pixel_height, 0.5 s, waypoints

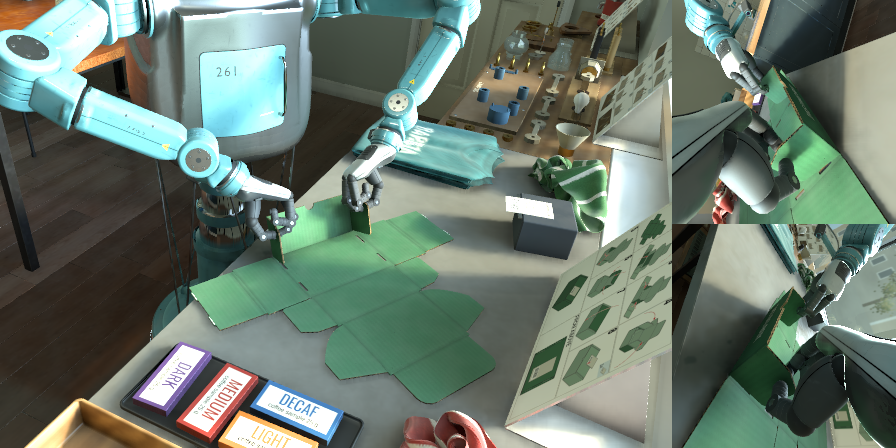R -53 623 872, 28 92 -28, 86 -11 50, 0, tips 20 37 106, 19 51 107, 6 45 62. L 104 624 982, 15 92 -36, 78 11 61, 0, tips 17 -37 106, 19 -51 108, 7 -45 63. Base. Camera 688, 4 55 83, 100 -8 0

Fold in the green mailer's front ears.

R278239067500504499502t499495500i500505500m500500500 L363212064500497500502t499505500i499496500m500500500 B500500500
